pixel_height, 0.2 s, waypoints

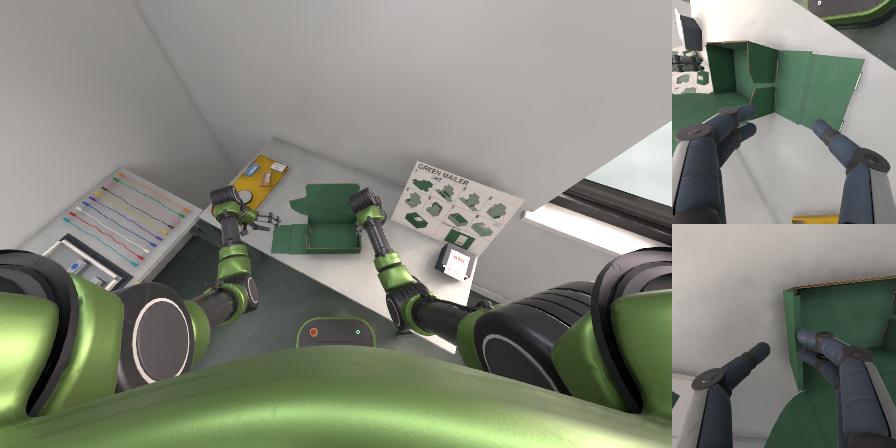R 128 851 411, -14 99 0, -99 -14 -1, 30, tips 0 -24 145, 12 23 147, -12 24 147. L -269 838 434, 69 73 2, -73 69 -1, 61, tips 0 40 146, 12 -38 147, -12 -38 147. Base. Head 0 62. Camera 964, 0 88 47, 100 0 0

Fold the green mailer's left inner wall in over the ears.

R365231112500500500500t500500500i500500500m500500500 L268226122500501502499t500500500i500500500m500501500 B500500500
